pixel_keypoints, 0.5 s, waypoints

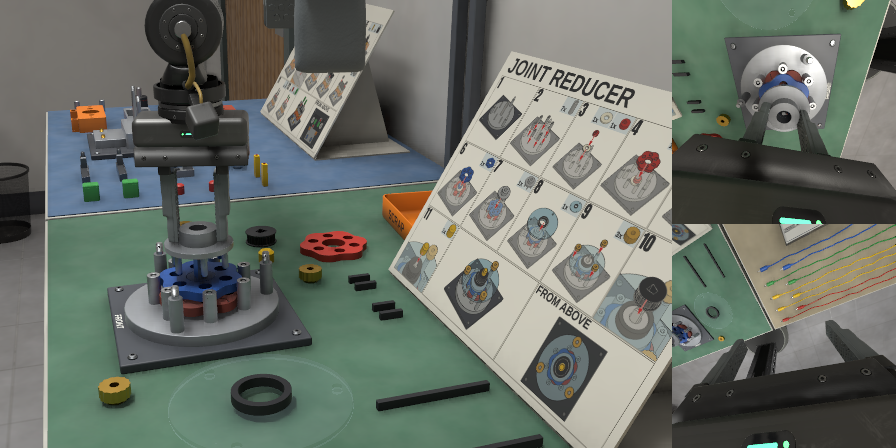R -11 -78 299, -1 94 34, 16 34 -93, 110. L -144 5 847, 0 94 34, -100 2 -6, 38. Base. Camera 398, 1 -94 -34

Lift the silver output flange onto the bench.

R465038498 L394260463389439466409438464 B500500500
